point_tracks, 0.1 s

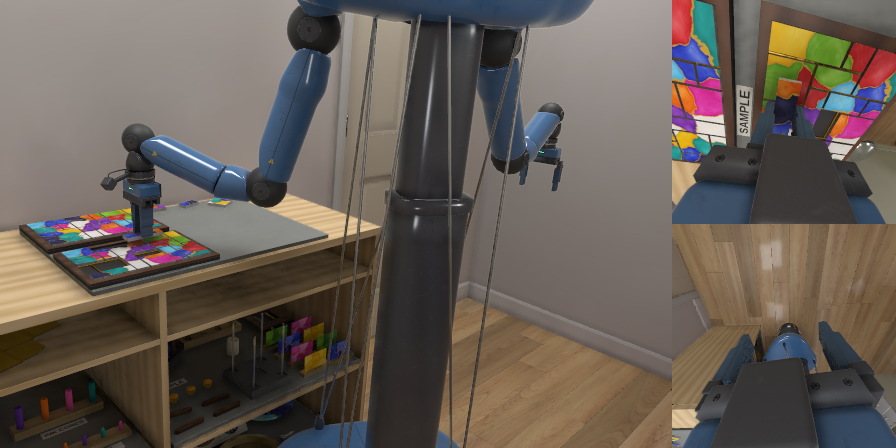R 656 -130 1865, -6 95 30, 80 23 -56, 94. L -475 14 1417, -6 95 30, 71 25 -66, 28. Base. Camera 532, 6 -95 -30
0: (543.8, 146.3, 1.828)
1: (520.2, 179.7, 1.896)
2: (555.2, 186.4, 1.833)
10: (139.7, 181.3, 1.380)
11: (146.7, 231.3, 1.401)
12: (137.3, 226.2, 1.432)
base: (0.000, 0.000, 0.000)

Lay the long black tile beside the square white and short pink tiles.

0: (543.8, 146.3, 1.828)
1: (520.3, 179.7, 1.896)
2: (555.3, 186.5, 1.833)
10: (117.5, 182.9, 1.356)
11: (124.0, 233.5, 1.378)
12: (116.2, 228.9, 1.406)
